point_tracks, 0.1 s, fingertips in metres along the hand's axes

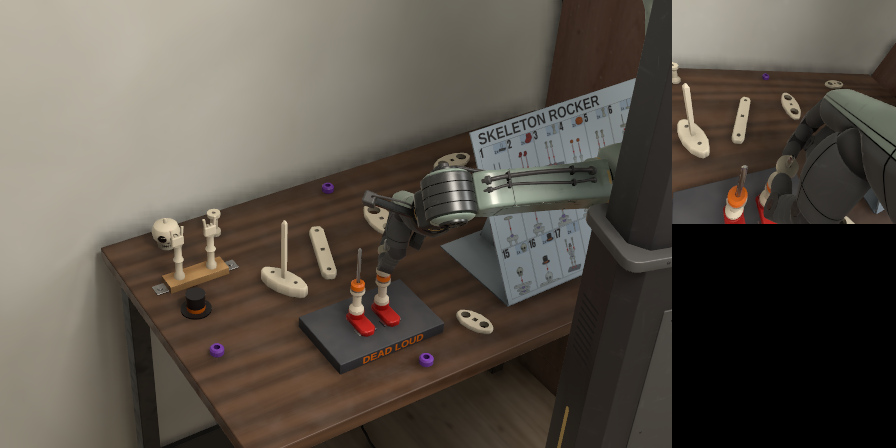R 77 53 1751, -33 73 59, 14 -59 80, 8, tips 23 36 128, 24 74 130, 8 54 76, -13 52 68. Base. Camera 1216, 3 -80 -60
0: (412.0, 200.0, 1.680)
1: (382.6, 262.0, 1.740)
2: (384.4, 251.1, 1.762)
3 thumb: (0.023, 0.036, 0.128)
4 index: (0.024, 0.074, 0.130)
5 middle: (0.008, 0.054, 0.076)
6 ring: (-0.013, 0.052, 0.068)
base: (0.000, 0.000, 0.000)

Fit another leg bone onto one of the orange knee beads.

0: (412.0, 200.6, 1.681)
1: (382.7, 262.0, 1.742)
2: (384.3, 252.1, 1.762)
3 thumb: (0.023, 0.037, 0.128)
4 index: (0.024, 0.073, 0.129)
5 middle: (0.008, 0.053, 0.077)
